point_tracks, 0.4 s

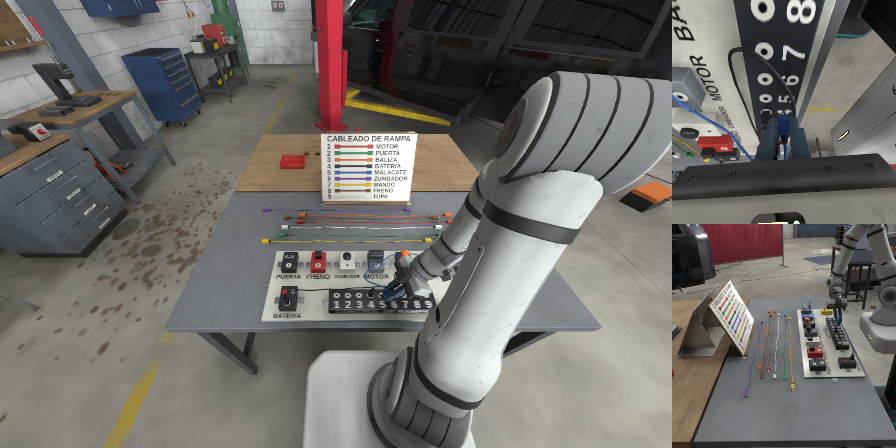R 157 208 667, -54 65 53, 17 70 -69, 13. Base. Head 0 46. Camera 1561, 0 -70 -72
0: (417.2, 271.2, 0.603)
1: (385.8, 287.8, 0.679)
2: (389.4, 297.9, 0.656)
base: (0.000, 0.000, 0.000)
head: (-0.001, 0.801)

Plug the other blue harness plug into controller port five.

0: (414.8, 272.0, 0.622)
1: (385.1, 288.0, 0.698)
2: (386.5, 294.0, 0.684)
